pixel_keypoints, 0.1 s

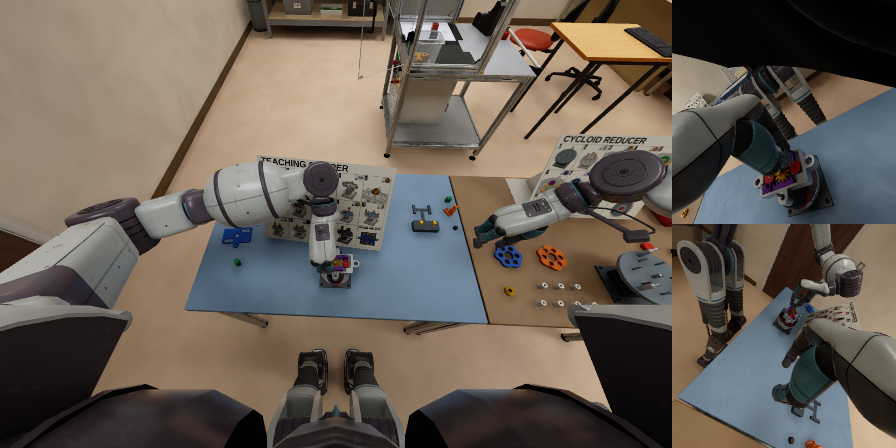R 400 50 580, 0 51 86, -100 0 0, 21, tips 22 29 154, 22 86 155, 9 54 93. L -32 117 645, 8 59 80, -8 -80 59, 0, tips 22 -45 153, 25 -67 155, 9 -56 79. Base. Head 0 60. Camera 748, 0 -50 -87

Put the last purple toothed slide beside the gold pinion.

R685491499661527500642527500t500500500i500501501m499500500 L482528503t503484495i503516494m500500500 B500500500
